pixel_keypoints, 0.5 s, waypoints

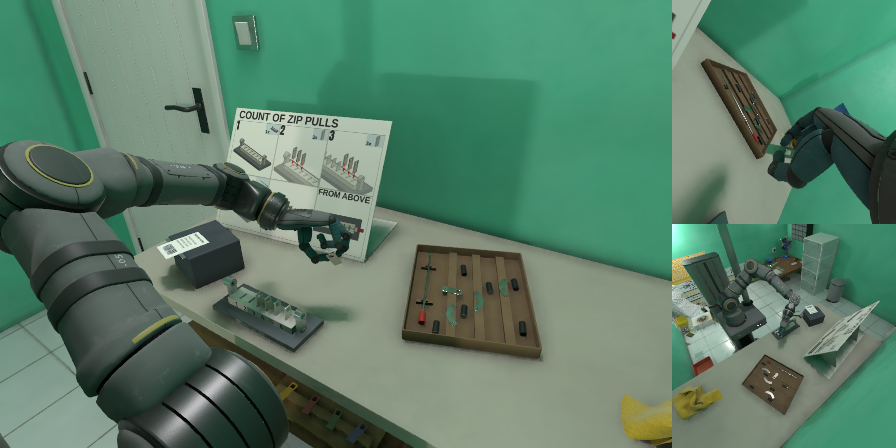R -2 60 710, 43 88 18, 89 -39 -23, 4, tips 15 27 91, 15 50 92, 5 38 53. Base. Camera 507, -5 -87 -48

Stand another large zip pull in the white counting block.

R409459529442554506450545525t501503498i501496498m500500502 B500500500
